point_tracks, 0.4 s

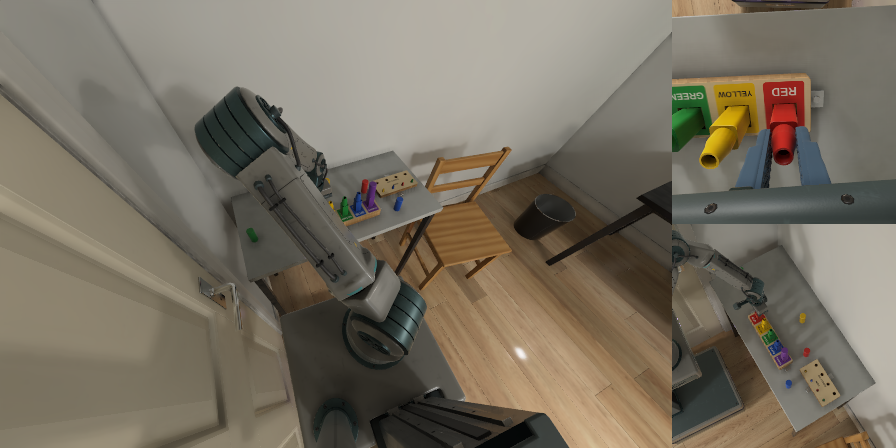R -73 -50 845, 0 57 82, -90 35 -24, 21. Base. Head -19 55. Camera 775, 0 -57 -82
0: (312.7, 186.7, 0.746)
1: (320.4, 207.5, 0.850)
2: (310.2, 211.3, 0.840)
base: (0.000, 0.000, 0.000)
head: (-0.330, 0.966)

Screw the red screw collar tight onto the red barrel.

0: (313.0, 186.8, 0.746)
1: (319.7, 204.8, 0.857)
2: (311.5, 213.9, 0.834)
